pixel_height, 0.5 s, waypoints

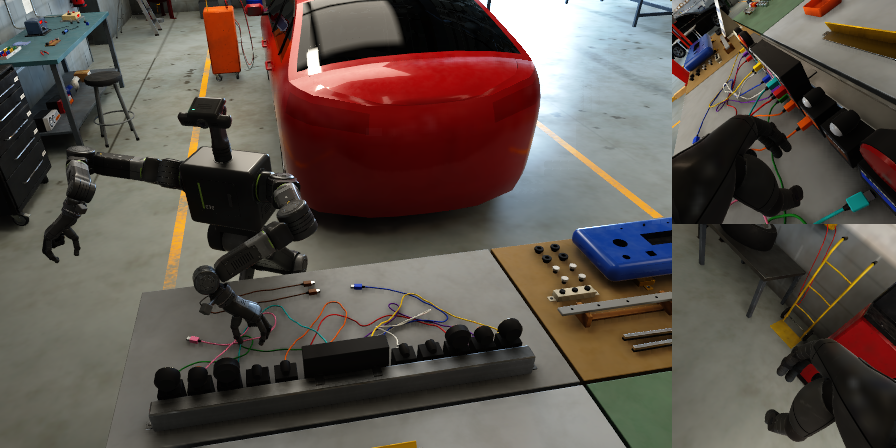R -909 972 1344, 6 99 -12, -85 -2 -52, 44, tips 15 17 124, 23 76 125, 7 76 126, -10 41 66, -21 39 60. L -279 1076 1052, 0 99 -13, -100 0 0, 44, tips 15 -17 124, 24 -76 125, 6 -76 125, -10 -40 66, -21 -39 60. Base. Camera 1191, -2 55 84, 100 3 0

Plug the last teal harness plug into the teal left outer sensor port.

R065254219500500500501t500500500i501500500m500499499r500500500l500501500 L232360076499500500500t500501500m500499499r499500500l499500499 B500500500
